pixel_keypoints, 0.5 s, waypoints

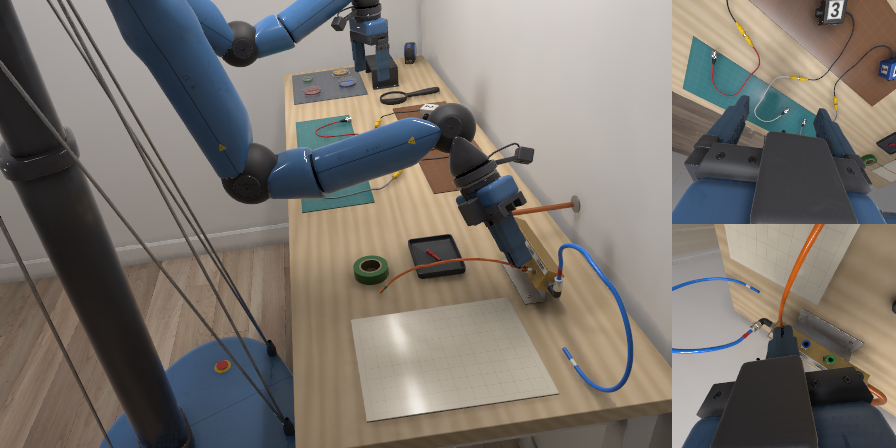R 281 50 854, 48 88 5, -33 13 93, 2. L 87 -374 1352, 11 83 54, 49 42 -76, 94. Base. Camera 623, -11 -84 -54

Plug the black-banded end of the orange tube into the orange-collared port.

R644446500688546493674549506 L530194500
